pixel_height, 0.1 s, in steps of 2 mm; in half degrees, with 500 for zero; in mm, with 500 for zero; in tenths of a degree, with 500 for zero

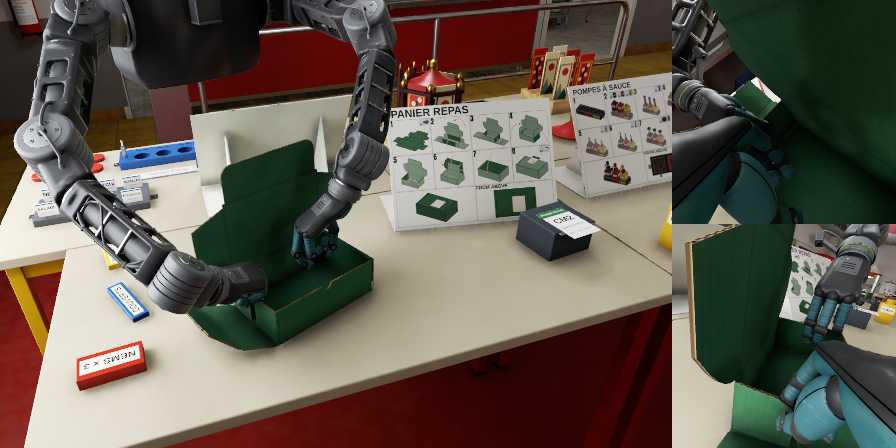R -193 617 766, -11 91 41, 80 -16 57, 0, tips 11 44 123, 18 57 127, 5 57 126, -9 31 75. L -51 580 847, 5 100 2, 90 -5 43, 30, tips 15 -24 124, 24 -69 125, 6 -69 125, -10 -40 66. Base. Camera 1474, -1 51 86, 100 3 0

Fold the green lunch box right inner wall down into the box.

R243297429500500500501t500497500i499503500m500503500r500500500 L318275422500500500501t500500500i499500499m500499500r500500500 B500500500
